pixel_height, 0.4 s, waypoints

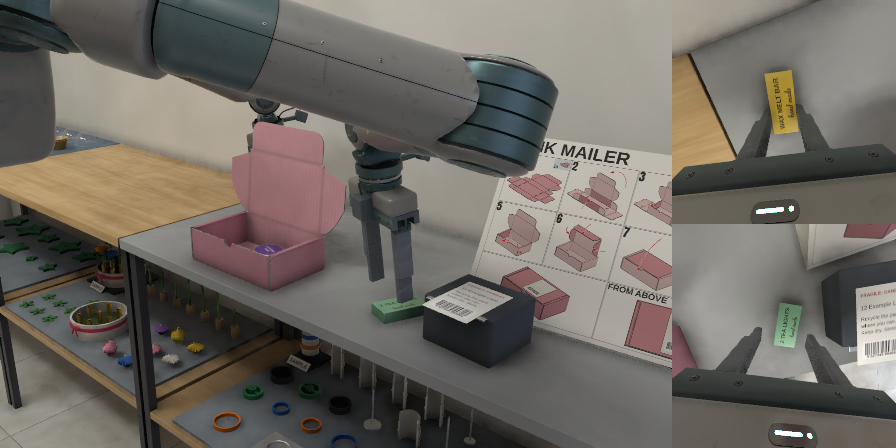R 90 435 964, 13 99 7, 45 0 -89, 76. L -127 475 1484, 10 99 9, 63 1 -78, 41. Base. Camera 492, 0 33 94, 100 -1 0

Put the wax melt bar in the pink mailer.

R389282056 L277186061500500500498 B500500500
